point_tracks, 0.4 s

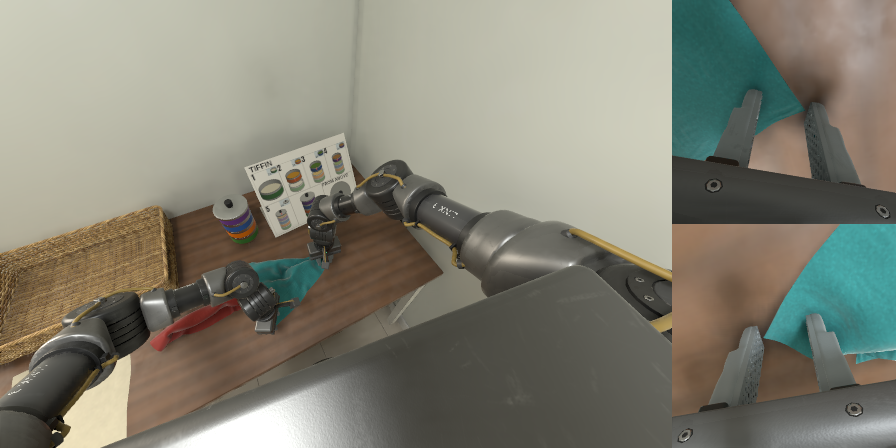R -43 141 890, -2 59 80, -95 24 -20, 34. L -200 317 761, -1 58 82, 0 82 -58, 34. Base. Camera 814, 0 -59 -81
0: (323.0, 243.4, 0.794)
1: (330.4, 257.9, 0.896)
2: (316.9, 261.7, 0.885)
10: (265.1, 309.7, 0.663)
11: (272.6, 328.5, 0.746)
12: (275.2, 311.1, 0.777)
base: (0.000, 0.000, 0.000)

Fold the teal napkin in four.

0: (322.1, 244.2, 0.795)
1: (328.6, 258.8, 0.896)
2: (317.1, 262.1, 0.887)
10: (265.3, 308.6, 0.667)
11: (272.9, 326.1, 0.752)
12: (275.1, 311.3, 0.778)
